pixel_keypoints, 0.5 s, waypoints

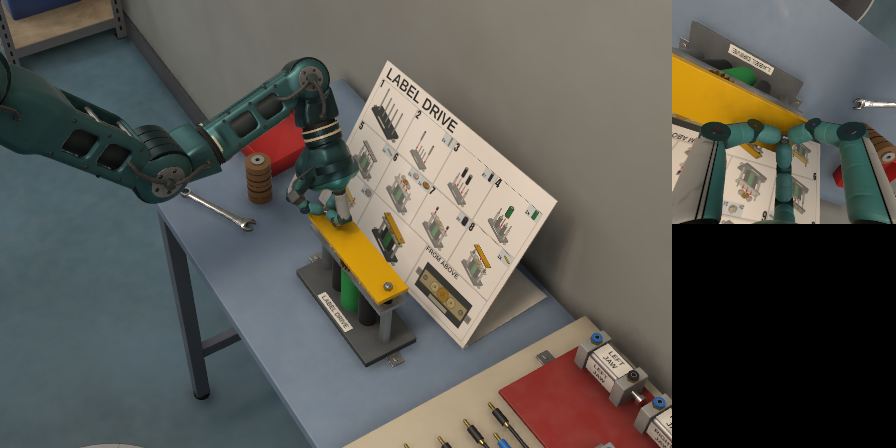R -15 -17 1527, 0 67 74, -49 -65 58, 10, tips 0 -13 137, 12 7 137, -11 7 137. Base. Camera 1263, 1 -68 -74

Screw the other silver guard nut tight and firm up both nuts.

R490395494498477498483472489t500501500i499499500m501500500 B500500500
